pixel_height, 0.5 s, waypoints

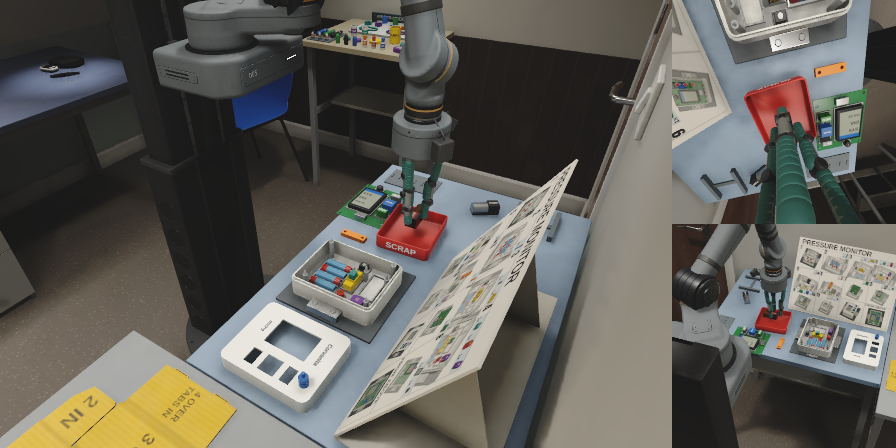R 144 520 737, 0 100 0, -100 0 3, 28. Base. Camera 588, -1 60 80, 100 1 0

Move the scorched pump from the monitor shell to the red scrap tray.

R411222039500500501480 B500500500
